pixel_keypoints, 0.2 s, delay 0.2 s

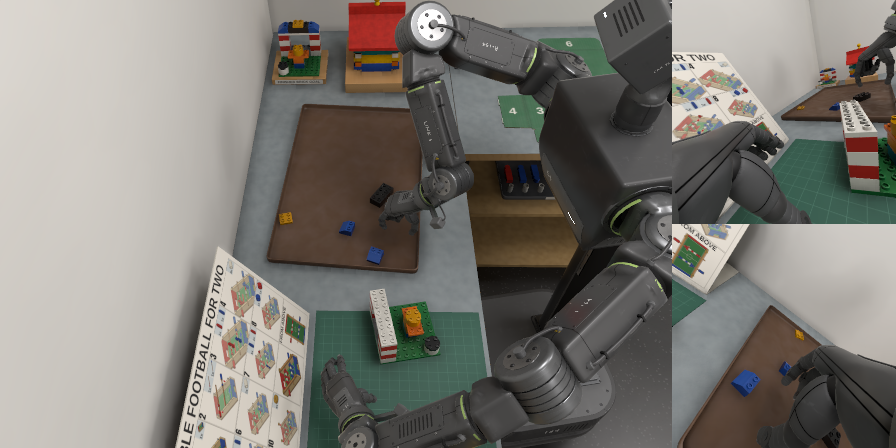R 140 10 1242, 4 61 79, -95 -22 22, 33, tips 13 8 104, 13 70 105, 5 36 62, -9 34 55, -18 33 49. L 37 301 1063, 24 5 97, 68 71 -21, 81, tips 13 10 103, 18 -89 104, 3 -90 105, -11 -90 102, -24 -88 86. Base. Camera 1093, -5 -61 -79

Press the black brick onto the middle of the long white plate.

R555412568565470560542456566t500500500i500500500m500500500r500500501l500500500 L504752500536759500501700500t500500500i500500500 B500500500
